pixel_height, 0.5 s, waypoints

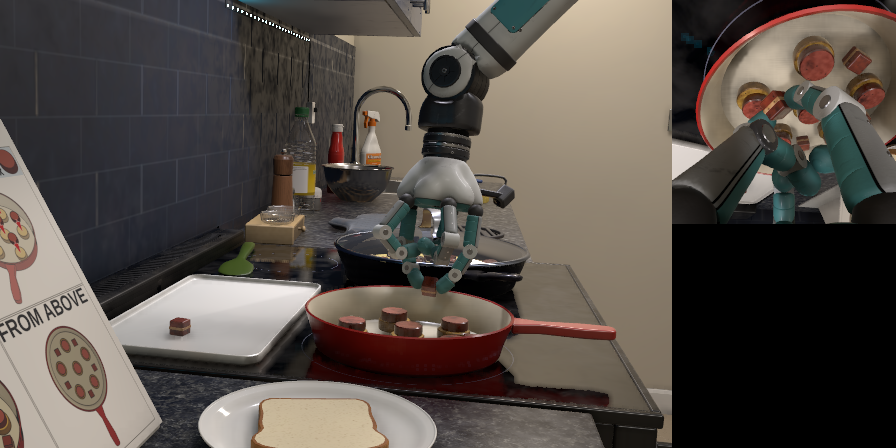R 123 207 977, -10 98 -18, -48 -20 -85, 39, tips 0 28 100, 15 -7 149, 16 22 108, -16 22 108, -14 -4 147. Base. Camera 282, 1 15 99, 100 -4 0

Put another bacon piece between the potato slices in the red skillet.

R427278074500500500499t500500500i489500495l511501495
